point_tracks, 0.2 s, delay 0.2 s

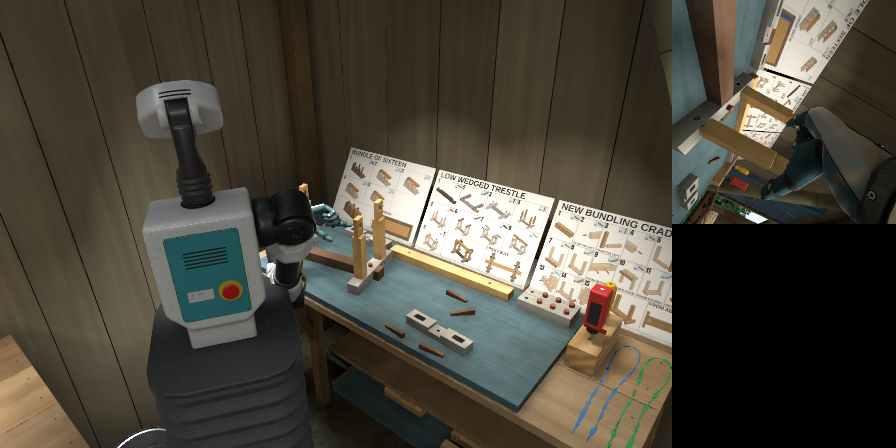R 11 24 1563, 84 41 -37, 52 -40 75, 71, tips 15 -12 123, 15 104 124, 6 44 74, -10 40 66, -22 39 59. Base. Camera 960, -7 -88 -47
0: (307.5, 215.1, 1.607)
1: (330.9, 236.6, 1.528)
2: (346.0, 224.8, 1.597)
3: (0.015, -0.012, 0.123)
4: (0.015, 0.104, 0.124)
5: (0.006, 0.044, 0.074)
6: (-0.010, 0.040, 0.066)
7: (-0.022, 0.039, 0.059)
base: (0.000, 0.000, 0.000)

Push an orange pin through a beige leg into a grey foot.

0: (311.3, 201.8, 1.566)
1: (339.4, 221.2, 1.502)
2: (349.1, 213.0, 1.556)
3: (0.015, 0.006, 0.124)
4: (0.015, 0.091, 0.125)
5: (0.007, 0.044, 0.074)
7: (-0.021, 0.038, 0.059)
base: (0.000, 0.000, 0.001)
